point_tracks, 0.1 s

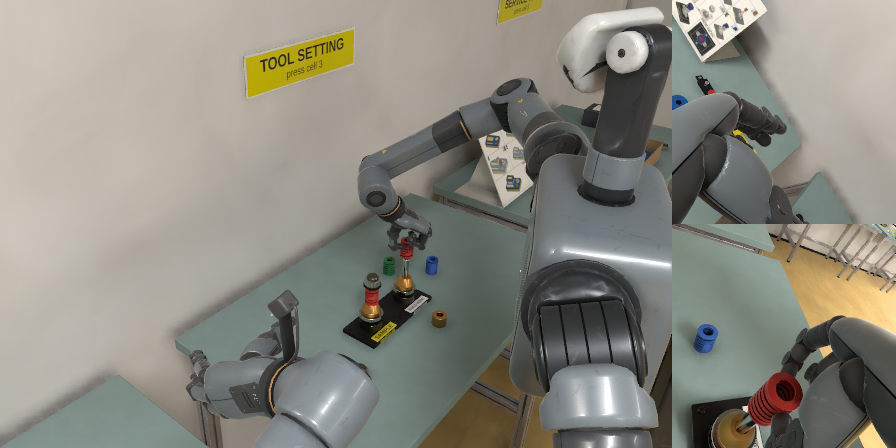R 177 60 1481, -3 81 59, 98 -9 18, 14, tips 16 25 108, 26 66 109, 6 45 64, -14 42 56. L -112 147 739, -3 -22 98, 90 -44 -7, 96, tips 17 13 122, 29 -106 123, 6 -107 125, -18 -107 121. Base. Camera 1807, 1 -87 -50
0: (413.4, 207.1, 1.410)
1: (401.4, 248.5, 1.478)
2: (414.7, 247.1, 1.484)
3: (0.016, 0.025, 0.108)
4: (0.026, 0.066, 0.109)
5: (0.006, 0.045, 0.064)
6: (-0.014, 0.042, 0.056)
10: (228.5, 393.1, 0.621)
11: (285.1, 324.2, 0.735)
12: (200.3, 365.1, 0.743)
13: (0.017, 0.013, 0.122)
14: (0.029, -0.106, 0.123)
15: (0.006, -0.107, 0.125)
16: (-0.018, -0.107, 0.121)
base: (0.000, 0.000, 0.000)

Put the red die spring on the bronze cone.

0: (413.2, 209.1, 1.413)
1: (403.9, 250.0, 1.482)
2: (411.8, 249.1, 1.486)
3: (0.022, 0.041, 0.101)
4: (0.025, 0.049, 0.100)
6: (-0.013, 0.043, 0.056)
10: (228.4, 393.1, 0.622)
11: (285.0, 324.2, 0.735)
12: (200.3, 365.1, 0.743)
